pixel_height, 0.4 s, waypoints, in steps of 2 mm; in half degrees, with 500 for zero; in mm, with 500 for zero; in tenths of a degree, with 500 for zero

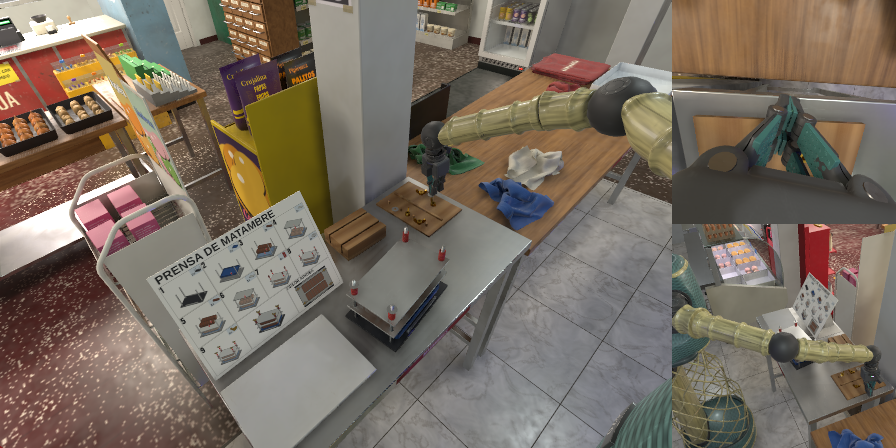R 296 832 1035, 14 99 8, 48 1 -88, 0. Base. Camera 1722, -5 69 73, 100 8 0

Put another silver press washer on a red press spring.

R443194441499519498501 B500500500
